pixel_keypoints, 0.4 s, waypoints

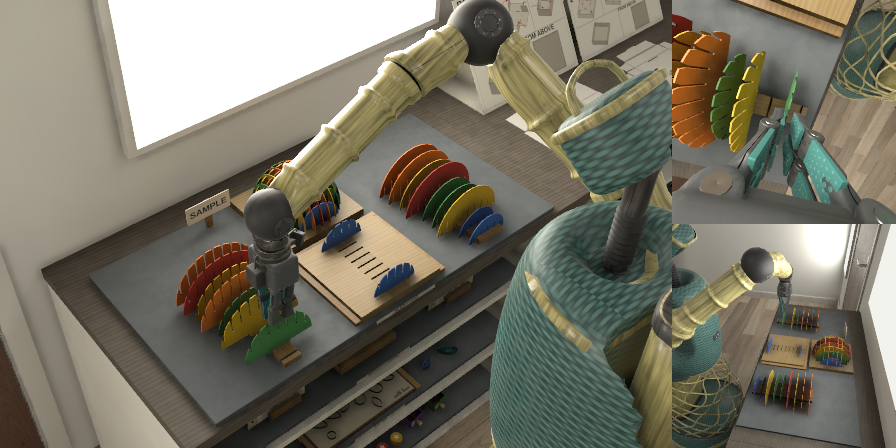R -108 156 1586, 1 74 67, 64 51 -58, 10. Base. Camera 2063, 0 -74 -67

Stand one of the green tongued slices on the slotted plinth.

R438570509437631508447645508
